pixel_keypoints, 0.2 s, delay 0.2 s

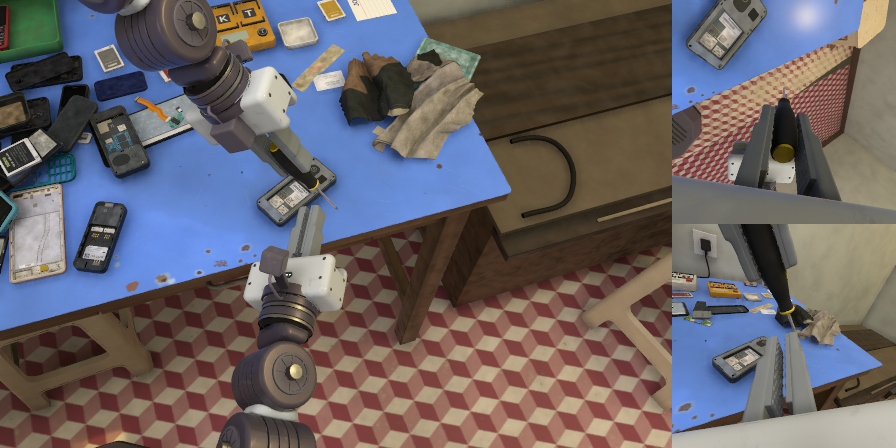R -28 -22 758, 17 -83 54, 89 -11 -45, 6. L -45 -66 721, 51 52 69, 84 -11 -53, 21. Camera 752, 2 -49 -87

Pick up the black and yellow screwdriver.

R439566526435463542457461554 L388265513436371542421370520
